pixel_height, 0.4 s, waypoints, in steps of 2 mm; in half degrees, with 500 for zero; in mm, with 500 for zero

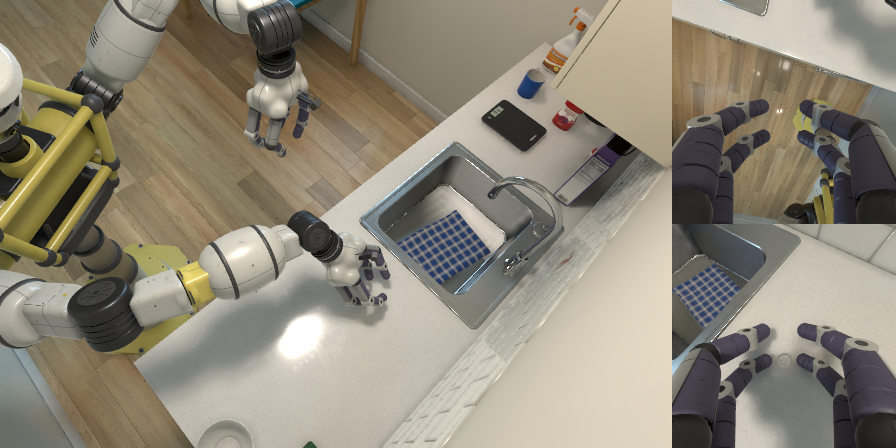R 216 1205 435, 62 78 -13, -20 0 -98, 44, tips 29 -35 234, 29 35 235, -29 35 235, -29 -35 234. L -76 912 747, 0 100 0, -51 0 -86, 50, tips 29 38 234, 29 -38 234, -29 -38 234, -29 38 234. Camera 2160, 7 88 47, 100 -8 0

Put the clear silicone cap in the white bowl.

R374284478500500500486t500508500i500491500m500491500r500507500 L279135624500500500501t500500500i500500500m500500500r500500500
